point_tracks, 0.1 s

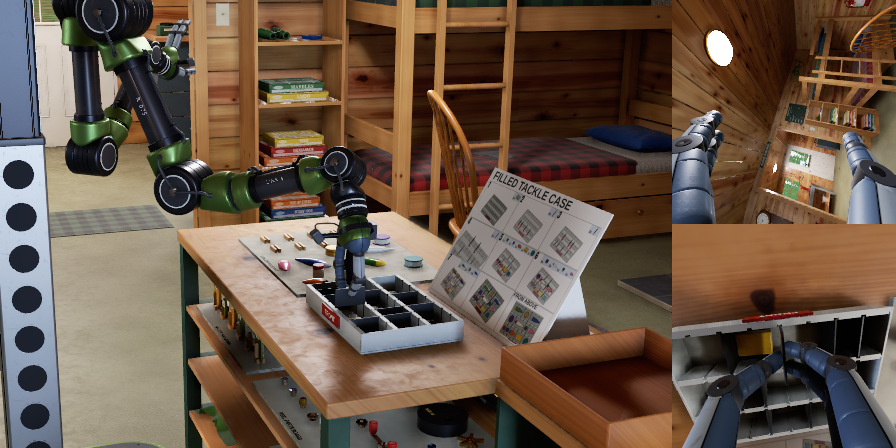R 27 126 1997, -5 94 34, -35 -34 87, 0, tips 0 -7 144, 12 7 146, -12 7 146. L -424 -504 2931, 35 -51 78, 9 85 51, 126, tips 0 75 145, 12 -74 147, -12 -74 147. Base. Camera 718, 1 -97 -26
0: (352.8, 230.1, 1.956)
1: (351.0, 289.9, 1.988)
2: (347.2, 285.9, 2.005)
3: (0.000, -0.007, 0.144)
4: (0.012, 0.007, 0.146)
5: (-0.012, 0.007, 0.146)
10: (166.4, 62.9, 2.837)
11: (190.7, 70.3, 2.969)
12: (182.2, 22.2, 2.894)
13: (0.000, 0.075, 0.145)
14: (0.012, -0.074, 0.147)
15: (-0.012, -0.074, 0.147)
base: (0.000, 0.000, 0.000)

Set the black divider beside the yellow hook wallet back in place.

0: (352.7, 232.0, 1.957)
1: (351.0, 291.8, 1.989)
2: (347.2, 287.7, 2.006)
3: (0.000, 0.010, 0.135)
4: (0.012, -0.008, 0.139)
5: (-0.012, -0.009, 0.139)
10: (166.4, 62.8, 2.837)
11: (190.8, 70.4, 2.968)
12: (182.3, 22.2, 2.894)
